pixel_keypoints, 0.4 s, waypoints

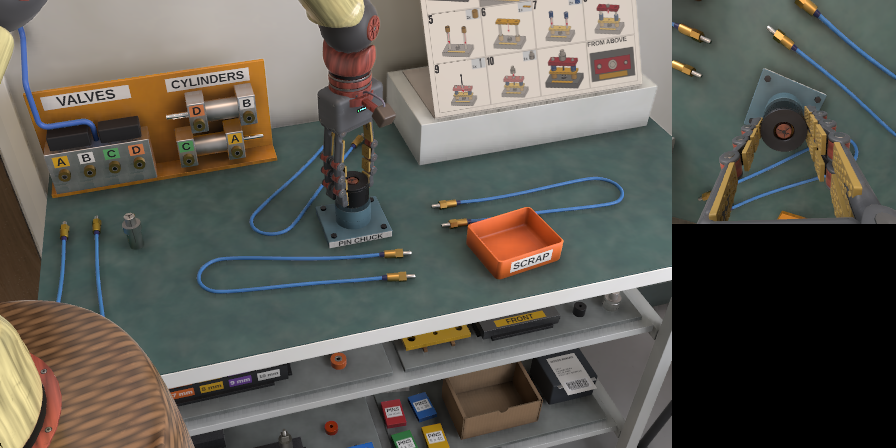R 27 -68 1194, 3 77 64, -77 42 -47, 52. Camera 1651, -3 -77 -64

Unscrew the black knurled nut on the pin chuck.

R514343500514420506515454494
